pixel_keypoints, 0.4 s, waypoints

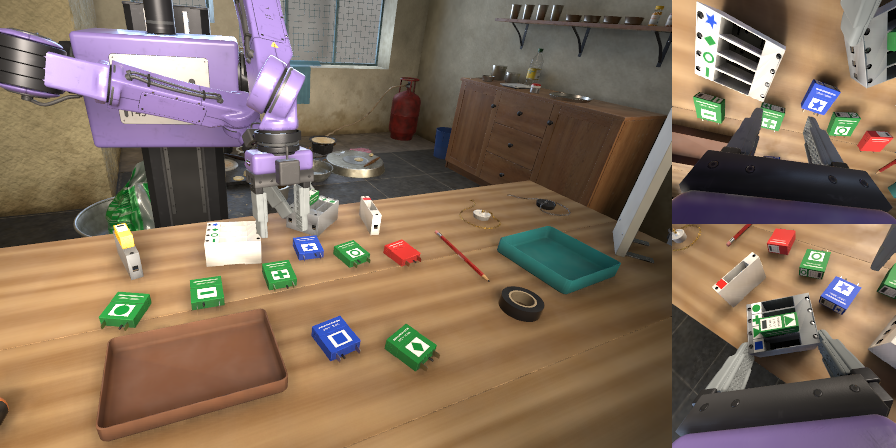R -79 -46 796, 55 83 12, -43 40 -81, 89. L -88 2 631, -1 94 35, 88 -16 44, 58. Camera 382, 7 -88 -47

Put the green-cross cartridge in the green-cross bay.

R428392500473454495449479506 L431407517462515470415525480
